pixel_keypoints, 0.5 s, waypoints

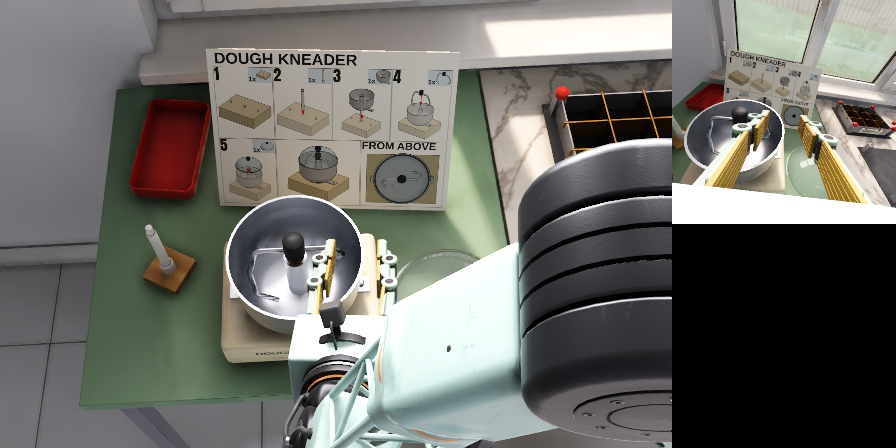R 28 48 1038, 9 -56 83, 99 0 -10, 59. Base. Camera 1206, -2 -48 -88

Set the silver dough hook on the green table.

R491689540439583486493560503 B500500500
